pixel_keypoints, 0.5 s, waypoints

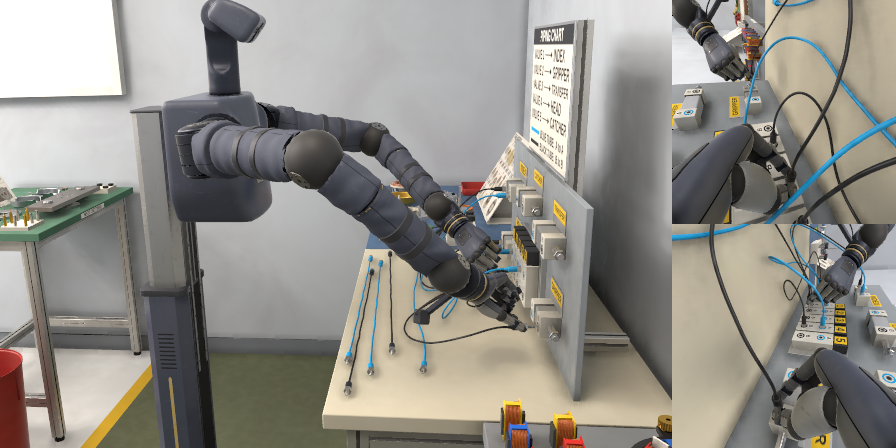R 348 192 1262, 76 64 8, 12 -26 96, 0, tips 13 36 124, 16 58 127, 6 44 66, -10 42 58, -22 41 53. L 385 119 1569, 77 64 7, 12 -26 96, 1, tips 14 -36 125, 16 -58 127, 7 -45 66, -10 -42 58, -21 -40 53. Base. Camera 604, -3 -97 -26

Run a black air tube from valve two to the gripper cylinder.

R637587500683649501683645497t502508498i501491497m500500499r500500500l500500500 L626525499663572497664574502t502491498i502510497m500500499r500500500l500500500 B500500500
